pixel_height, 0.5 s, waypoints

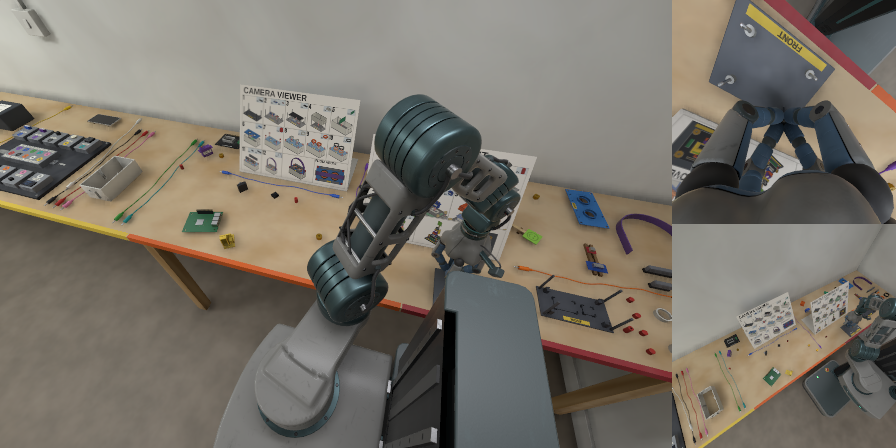R 304 660 395, 0 100 -1, -89 0 46, 7, tips 0 -13 156, 13 0 156, 0 13 156, -13 0 156. Base. Head -74 50. Camera 720, 0 77 64, 100 0 0

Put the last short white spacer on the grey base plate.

R449270049500500500493t500503499i494500497m500494497r506500497 B500500500
